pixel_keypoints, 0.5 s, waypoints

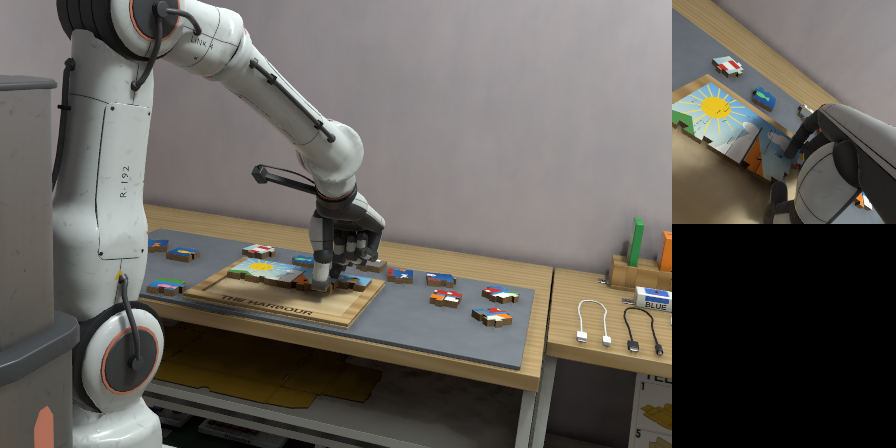R -11 106 1288, -8 96 26, 31 -23 93, 23, tips 24 36 155, 24 98 157, 9 64 89, -14 60 80, -31 60 72. Base. Camera 434, 8 -97 -24

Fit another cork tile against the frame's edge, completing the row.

R499490500489596498498583502t499496500i500503500m500498509r500498506l501497507
